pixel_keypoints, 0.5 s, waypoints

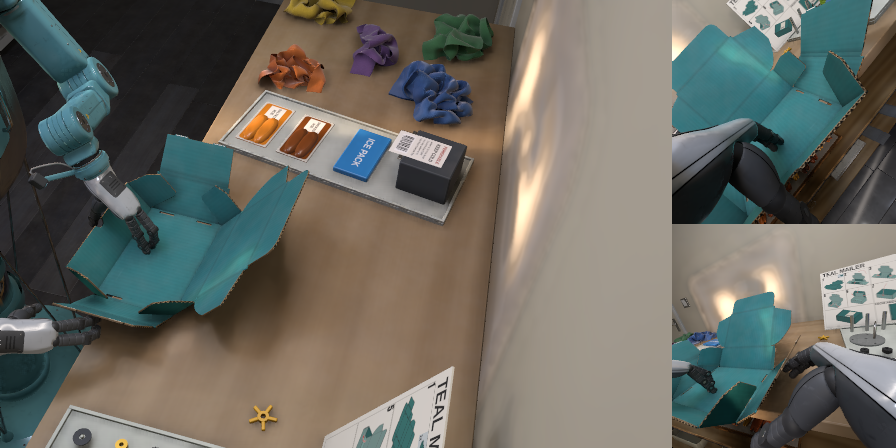R -434 147 1139, 20 -14 97, 97 20 -17, 90, tips 15 -6 124, 21 99 125, 4 99 125. L -403 20 1333, -16 66 74, -91 -39 15, 96, tips 15 12 123, 21 -106 124, 4 -106 125. Base. Camera 1883, 7 -69 -72

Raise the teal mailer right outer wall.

R270658520271603514335639524t500500500i500501500m500500500 L283453505258497504311536507t500500500i500501500m500506502
